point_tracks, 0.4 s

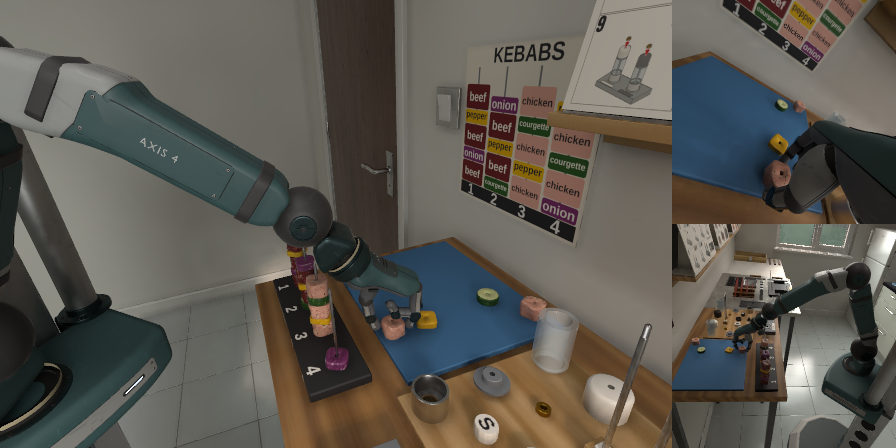R 89 152 552, 9 86 51, 100 -7 -5, 22, tips 15 21 124, 15 72 126, 6 43 74. Base. Camera 406, -9 -91 -41
0: (391.5, 258.6, 0.491)
1: (378.5, 321.3, 0.553)
2: (405.4, 319.7, 0.551)
3: (0.015, 0.021, 0.124)
4: (0.015, 0.072, 0.126)
5: (0.006, 0.043, 0.074)
base: (0.000, 0.000, 0.000)

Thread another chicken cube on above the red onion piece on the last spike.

0: (391.1, 258.8, 0.491)
1: (384.1, 321.1, 0.553)
2: (399.2, 320.2, 0.552)
3: (0.015, 0.023, 0.124)
4: (0.015, 0.066, 0.125)
5: (0.006, 0.044, 0.075)
